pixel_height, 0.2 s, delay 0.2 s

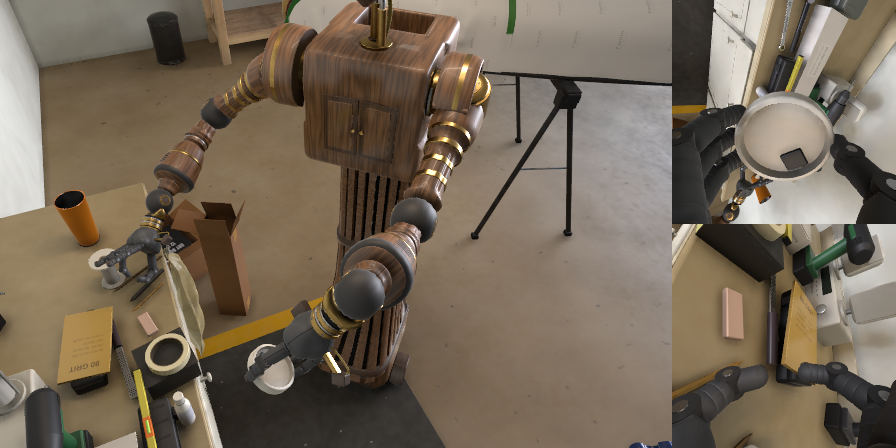R -542 1065 853, -18 40 -90, -43 -85 -30, 24, tips 0 -22 129, 23 103 129, 0 19 131, -23 101 130. L -102 789 442, -60 79 -7, -63 -53 -57, 78, tips 0 49 144, 23 -41 146, 0 -47 146, -23 -42 146. Camera 1165, 0 70 71, 100 -1 0

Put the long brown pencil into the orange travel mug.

R141285085532466507501t500500500i500500500m500500500r500502498 L273365378500500500485t500449484i500529494m500531495r500530494
